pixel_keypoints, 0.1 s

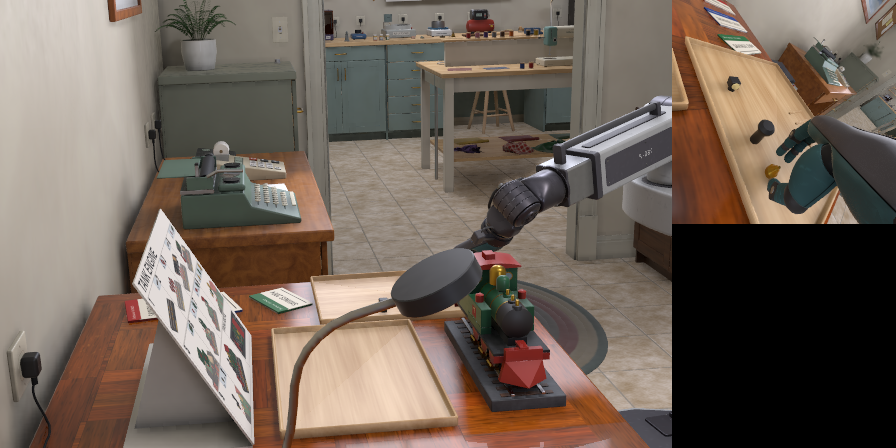R 269 135 1820, 3 96 26, -59 -19 78, 32, tips 15 24 122, 24 71 123, 6 71 123, -8 31 78, -18 32 70. Base. Camera 659, -3 -96 -26

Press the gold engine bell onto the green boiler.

R631520501640609500621599503t500500500i500500500m500500499r500500499l500501501 B500500500
